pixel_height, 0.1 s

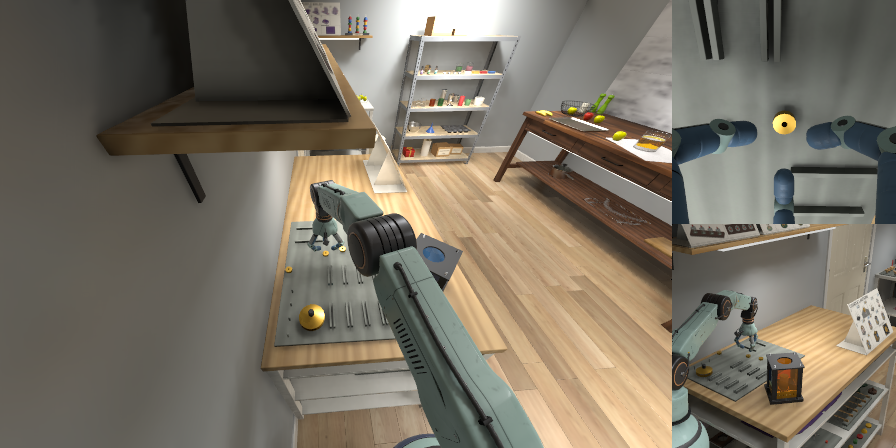R -41 649 604, -1 100 1, -91 -1 42, 44, tips 0 -33 135, 25 14 132, -25 14 132. Base. Head -5 41. Camera 712, 0 66 75, 100 0 0

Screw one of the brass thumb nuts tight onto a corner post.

R325246058499501499490t500505501i492496497m507496497 B500500500
